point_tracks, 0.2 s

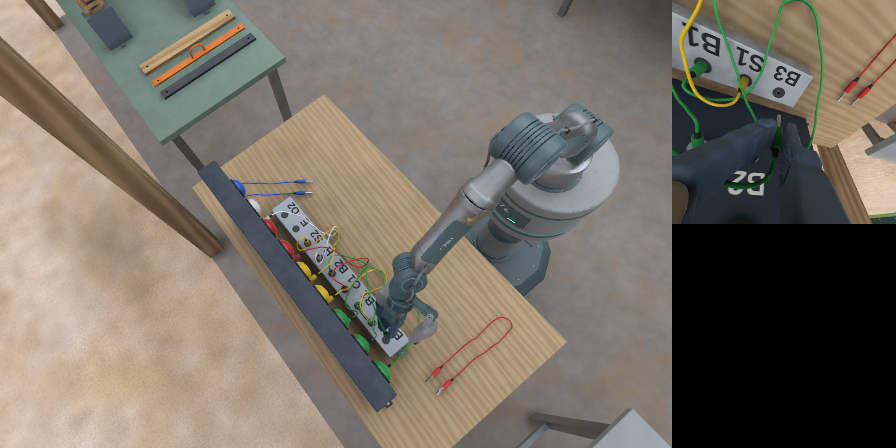R 149 297 1186, -10 73 67, 71 52 -47, 11. Base. Camera 1382, -9 -35 -93
0: (397.8, 304.6, 1.105)
1: (385.0, 327.4, 1.193)
2: (393.7, 334.7, 1.179)
base: (0.000, 0.000, 0.000)

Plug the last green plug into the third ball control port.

0: (398.1, 306.1, 1.109)
1: (386.5, 329.4, 1.196)
2: (392.2, 334.0, 1.187)
